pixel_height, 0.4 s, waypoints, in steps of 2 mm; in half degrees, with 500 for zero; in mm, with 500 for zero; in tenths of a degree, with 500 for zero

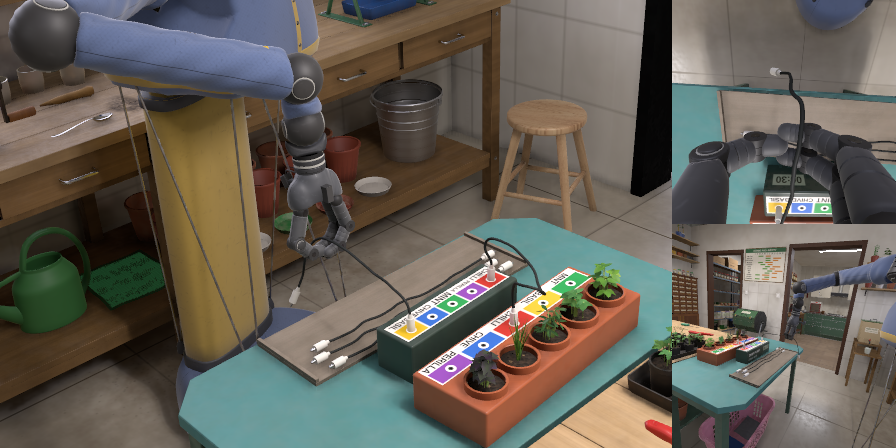R -88 949 1638, 7 99 -8, 76 0 65, 0, tips 0 -7 157, 15 2 159, -15 2 159. Base. Camera 1878, -3 47 88, 100 7 0

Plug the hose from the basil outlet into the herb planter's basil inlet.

R323254465t500503498i500497498m500497497 B500500500
